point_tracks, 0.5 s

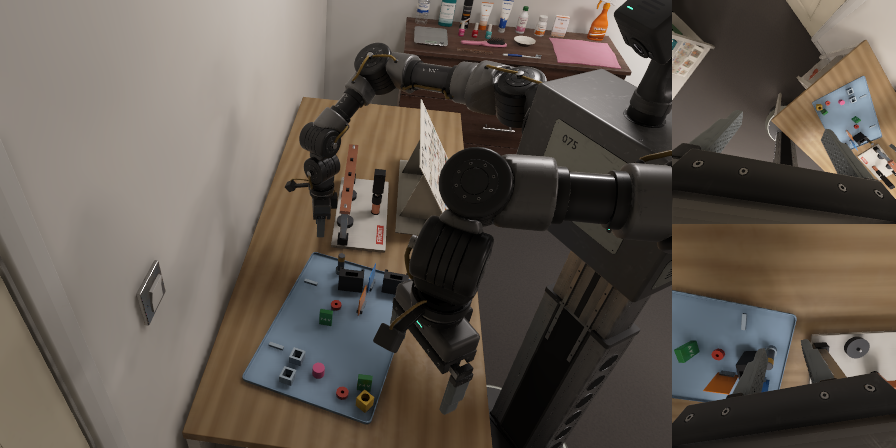R -46 7 1551, -5 75 66, -8 -66 75, 47. L 115 191 723, -5 75 66, -46 -60 66, 110. Base. Camera 1952, 5 -75 -66
0: (320.2, 192.4, 1.472)
1: (319.7, 233.4, 1.526)
2: (318.4, 217.7, 1.576)
10: (436.5, 307.8, 0.644)
11: (395.4, 330.6, 0.766)
12: (450.4, 406.4, 0.681)
base: (0.000, 0.000, 0.000)

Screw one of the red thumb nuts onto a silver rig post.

0: (329.3, 238.1, 1.412)
1: (336.3, 276.5, 1.475)
2: (318.5, 263.8, 1.508)
10: (436.9, 307.7, 0.644)
11: (395.6, 330.5, 0.766)
12: (450.6, 406.3, 0.681)
